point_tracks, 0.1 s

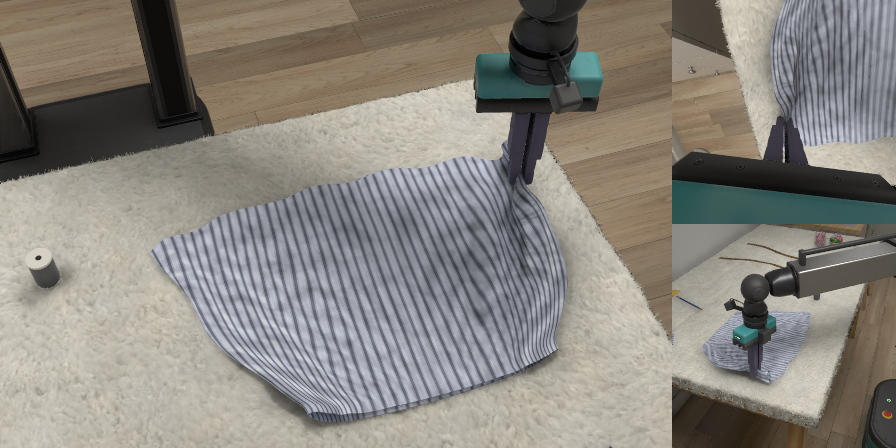R 223 -64 1036, 5 63 77, -100 0 6, 4. Camera 800, -2 -63 -77
0: (532.7, 96.0, 0.943)
1: (529.9, 170.1, 1.035)
2: (509.5, 170.2, 1.036)

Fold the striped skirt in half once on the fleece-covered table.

0: (529.8, 91.2, 0.936)
1: (527.1, 166.0, 1.028)
2: (510.2, 166.3, 1.030)
